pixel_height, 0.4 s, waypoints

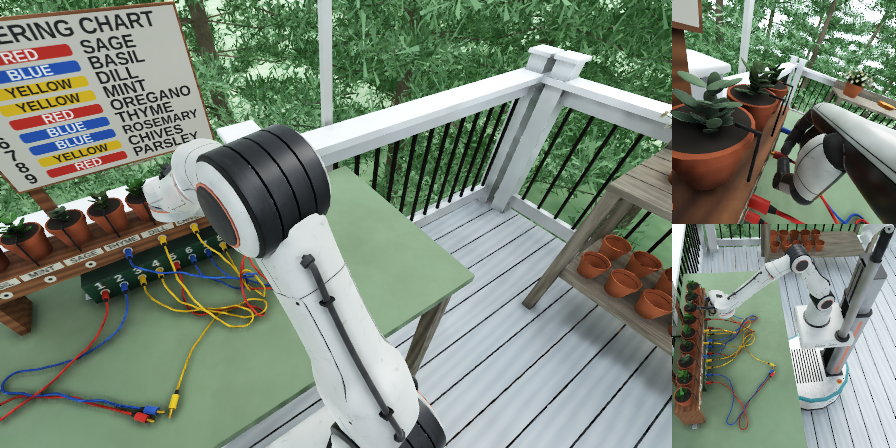R -228 593 667, -2 92 39, 82 -21 53, 0, tips 24 52 155, 26 79 157, 9 64 89, -14 62 79, -32 60 72. Base. Head -33 44. Camera 721, 0 69 72, 100 0 0

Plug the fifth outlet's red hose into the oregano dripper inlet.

R254210129500500500501t503515493i503487492m500500500r500501499l501500500 B500500500
